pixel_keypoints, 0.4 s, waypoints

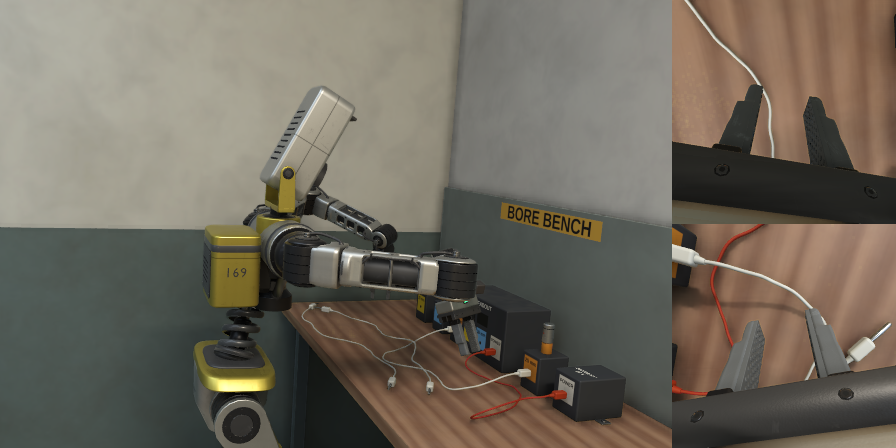R 313 292 1471, 24 96 -17, -70 5 -71, 36. L 137 218 1945, -2 87 49, 100 6 -7, 36. Base. Camera 560, 6 -99 -13

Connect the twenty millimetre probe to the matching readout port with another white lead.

R603610513619685496597686513 L524551537523596542508598528 B500500500
